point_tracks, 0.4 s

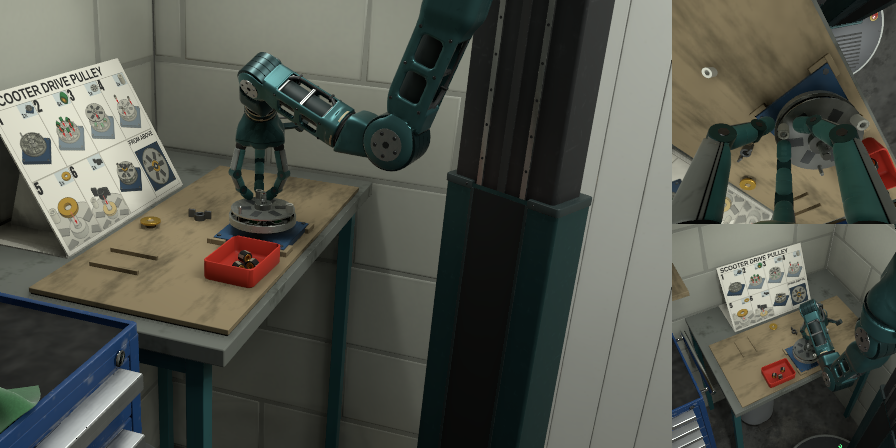R -146 -64 1516, -6 93 37, 8 37 -92, 26, tips 0 -21 153, 18 11 152, -18 10 153. Base. Camera 594, 6 -93 -37
0: (259.4, 127.9, 1.472)
1: (258.1, 185.5, 1.537)
2: (257.9, 193.5, 1.495)
3: (0.000, -0.021, 0.153)
4: (0.018, 0.011, 0.152)
5: (-0.018, 0.010, 0.153)
base: (0.000, 0.000, 0.000)

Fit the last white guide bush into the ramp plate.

0: (259.9, 117.5, 1.468)
1: (257.6, 175.6, 1.533)
2: (259.3, 183.5, 1.492)
4: (0.019, 0.011, 0.152)
